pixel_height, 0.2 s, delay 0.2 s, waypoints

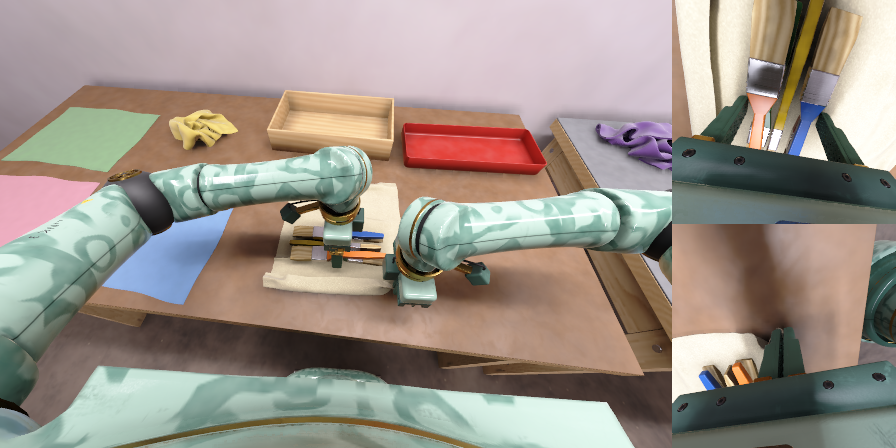R 122 459 149, 0 100 0, -6 0 -100, 2. L 4 462 245, -1 100 0, 5 1 100, 82. Base. Camera 481, 0 84 54, 100 0 0

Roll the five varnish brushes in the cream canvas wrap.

R399287022500500500501 L337243018500500500494 B500500500
